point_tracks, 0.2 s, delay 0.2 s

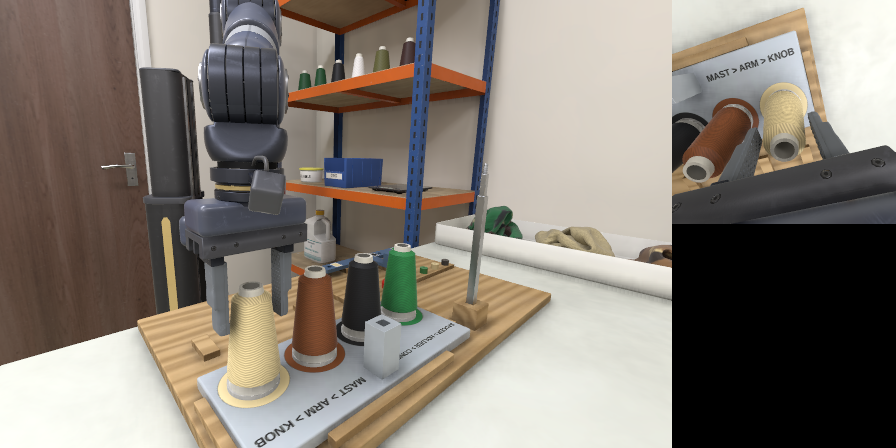R -89 93 347, -2 98 20, -75 11 -65, 57. Base. Camera 284, 2 -98 -21
0: (248.0, 198.4, 0.323)
1: (282.2, 300.5, 0.372)
2: (215.5, 321.4, 0.322)
base: (0.000, 0.000, 0.000)

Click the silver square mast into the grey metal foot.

0: (247.6, 179.9, 0.319)
1: (282.3, 285.6, 0.368)
2: (214.7, 304.4, 0.318)
